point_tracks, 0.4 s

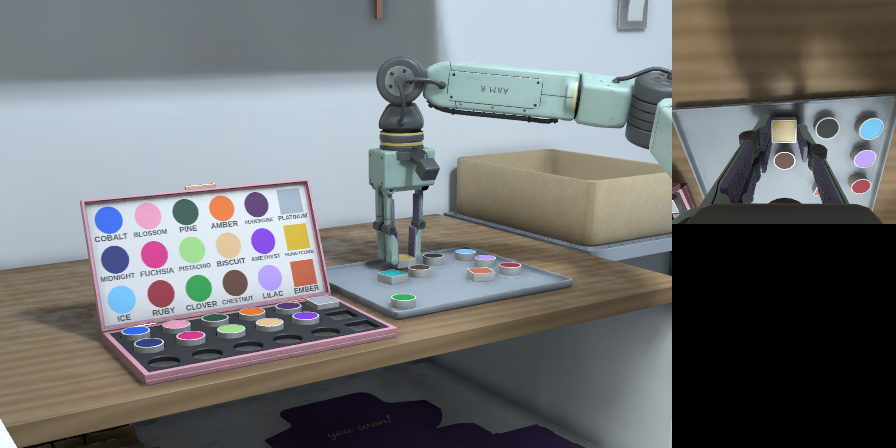R 97 35 1368, 1 98 20, 90 -10 43, 31. Base. Camera 345, -1 -98 -20
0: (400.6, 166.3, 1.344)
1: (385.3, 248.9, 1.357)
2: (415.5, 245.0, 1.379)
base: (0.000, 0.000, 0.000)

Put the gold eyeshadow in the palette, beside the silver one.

0: (394.8, 147.8, 1.291)
1: (380.1, 233.8, 1.304)
2: (409.0, 230.3, 1.325)
